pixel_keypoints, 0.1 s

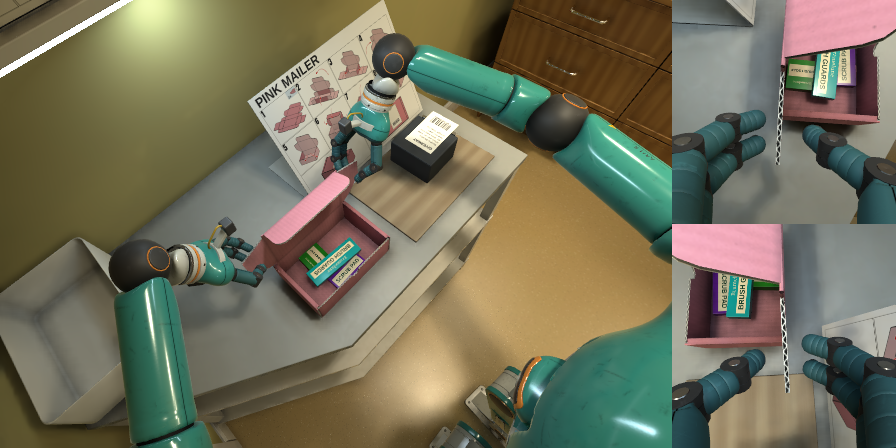R 31 -113 768, -28 71 64, -72 -60 36, 29, tips 0 -24 145, 12 22 146, -12 23 146. L -160 69 692, 40 6 91, 72 59 -36, 29, tips 0 24 146, 12 -22 147, -12 -22 147. Base. Camera 792, -10 -46 -88

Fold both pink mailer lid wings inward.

R533341500521426501506409498t500504500i500496500m500496500 L369557500421563502408543498t500495500i500505500m500505500 B500500500
